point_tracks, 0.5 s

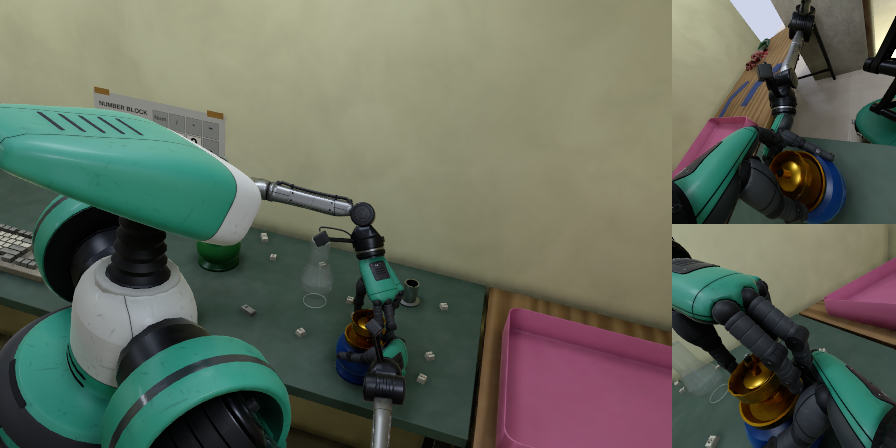R 68 257 1200, -51 4 86, 84 -19 51, 96, tips 16 -21 117, 22 98 127, 5 101 127, -12 101 123, -28 99 105. L 69 202 1163, -10 86 51, -44 -49 75, 82, tips 16 3 125, 24 -95 126, 6 -94 126, -10 -40 61, -22 -40 55. Base. Camera 868, 11 -86 -49
0: (402.1, 353.8, 1.098)
1: (344.3, 353.0, 1.171)
2: (388.8, 336.6, 1.230)
3: (0.016, -0.021, 0.117)
4: (0.022, 0.098, 0.127)
5: (0.005, 0.101, 0.127)
6: (-0.012, 0.101, 0.123)
7: (-0.028, 0.099, 0.105)
10: (376.6, 274.4, 1.102)
11: (357.0, 306.8, 1.201)
12: (381.3, 338.1, 1.124)
13: (0.016, 0.003, 0.125)
14: (0.024, -0.095, 0.126)
15: (0.006, -0.094, 0.126)
16: (-0.010, -0.040, 0.061)
17: (-0.022, -0.040, 0.055)
base: (0.000, 0.000, 0.000)

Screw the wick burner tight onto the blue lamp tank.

0: (401.8, 354.6, 1.100)
1: (345.2, 353.5, 1.174)
2: (387.5, 338.0, 1.231)
3: (0.013, -0.006, 0.123)
4: (0.019, 0.082, 0.128)
5: (0.005, 0.094, 0.127)
6: (-0.011, 0.099, 0.123)
7: (-0.028, 0.099, 0.104)
10: (377.1, 273.6, 1.103)
11: (345.7, 315.8, 1.172)
12: (393.9, 327.2, 1.154)
13: (0.015, 0.001, 0.124)
14: (0.024, -0.094, 0.126)
16: (-0.010, -0.040, 0.066)
17: (-0.022, -0.040, 0.058)
